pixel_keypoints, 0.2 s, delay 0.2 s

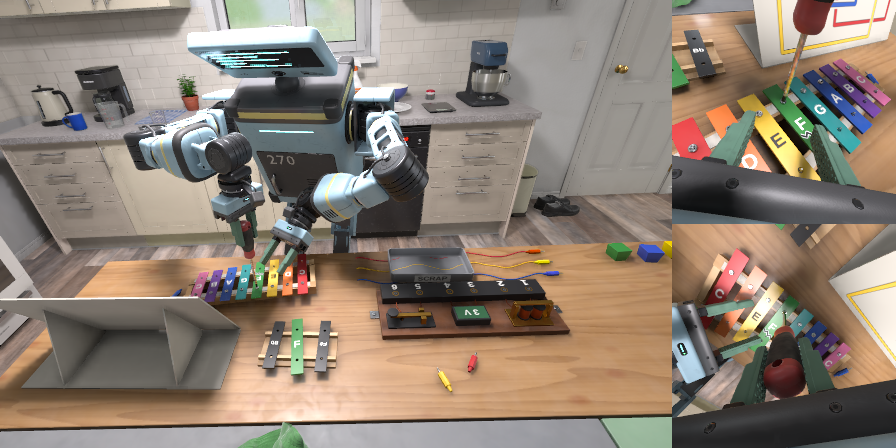R -213 30 792, 3 84 54, -54 46 -70, 32. L -172 111 903, -50 83 -25, -77 -30 56, 60. Base. Camera 637, -5 -85 -53

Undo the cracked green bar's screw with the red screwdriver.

R402453511410516494411523520 L460505500
